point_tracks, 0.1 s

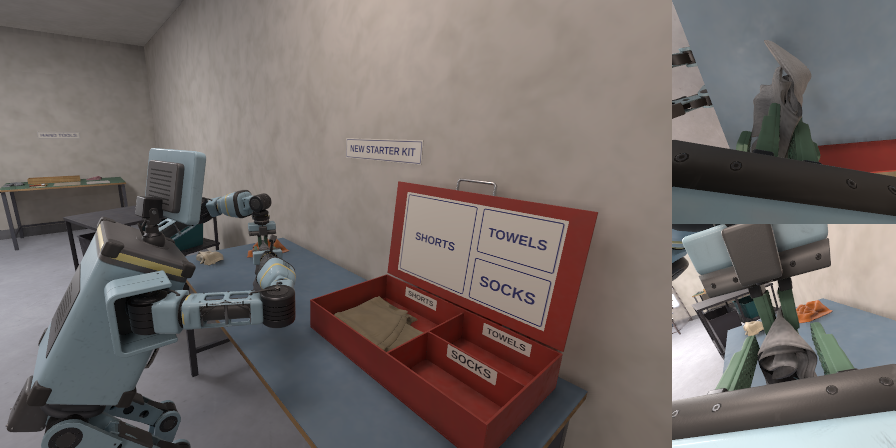R -303 104 1419, -33 -24 91, 94 -7 32, 58. L -314 112 1450, 0 97 26, 95 -8 30, 10. Base. Camera 1561, 1 -97 -26
0: (267.3, 257.1, 1.309)
1: (253.8, 248.6, 1.406)
2: (272.6, 246.8, 1.431)
10: (260.7, 222.0, 1.419)
11: (265.9, 248.5, 1.455)
12: (258.8, 249.2, 1.446)
base: (0.000, 0.000, 0.000)

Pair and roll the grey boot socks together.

0: (267.3, 257.1, 1.309)
1: (254.2, 248.5, 1.406)
2: (272.2, 246.8, 1.430)
10: (261.0, 221.5, 1.415)
11: (265.7, 248.2, 1.450)
12: (259.6, 248.8, 1.442)
